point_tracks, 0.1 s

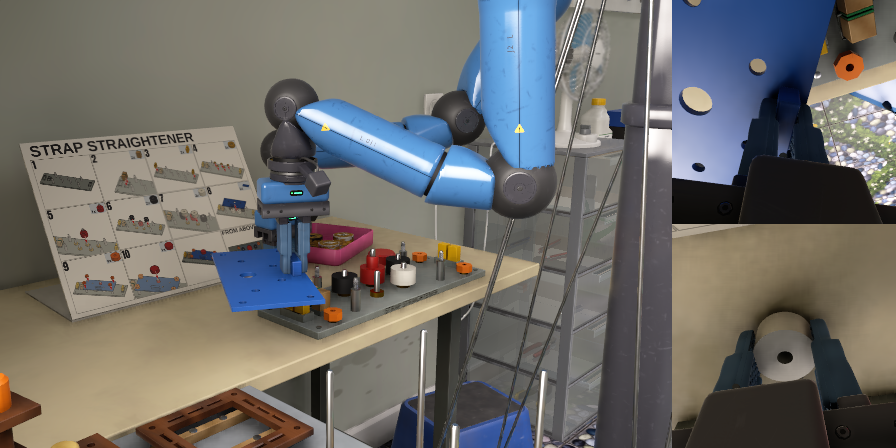R -94 90 1302, 0 97 24, 70 -17 69, 40. L -61 56 1039, 0 97 24, 97 -6 25, 13. Base. Camera 404, 0 -97 -24
0: (282.0, 208.2, 1.274)
1: (270.1, 276.8, 1.281)
2: (295.3, 269.6, 1.323)
10: (291.7, 179.8, 1.010)
11: (303.9, 261.2, 1.043)
12: (281.1, 262.8, 1.035)
base: (0.000, 0.000, 0.000)

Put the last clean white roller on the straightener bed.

0: (282.2, 190.0, 1.265)
1: (278.6, 257.1, 1.286)
2: (287.6, 254.7, 1.301)
10: (292.2, 179.2, 1.010)
11: (299.6, 260.9, 1.041)
12: (285.8, 261.9, 1.036)
